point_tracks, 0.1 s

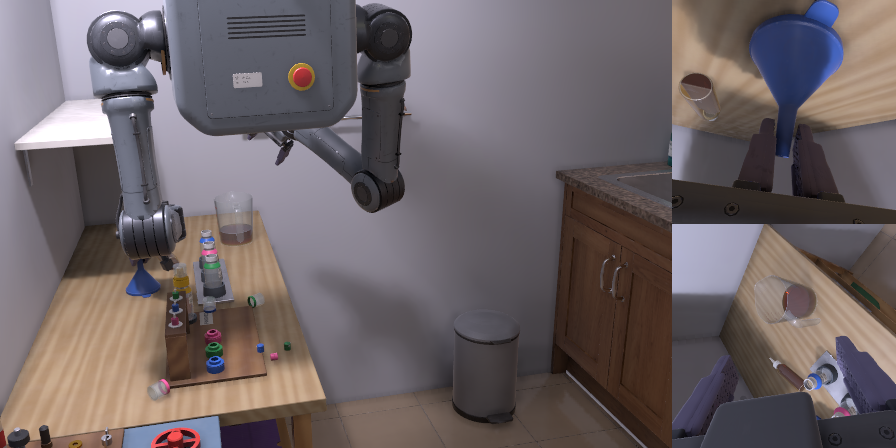R -190 -209 1867, -32 49 81, 73 67 -11, 94. L -516 90 1792, -42 46 78, -80 21 -56, 20. Base. Camera 717, -3 -95 -31
0: (276.5, 119.6, 1.769)
1: (250.4, 132.6, 1.873)
2: (280.6, 160.2, 1.860)
10: (147.4, 236.9, 1.699)
11: (130.4, 259.1, 1.781)
12: (145.0, 255.5, 1.803)
base: (0.000, 0.000, 0.000)

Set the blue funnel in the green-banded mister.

10: (147.4, 236.9, 1.699)
11: (131.2, 259.0, 1.782)
12: (144.3, 255.7, 1.802)
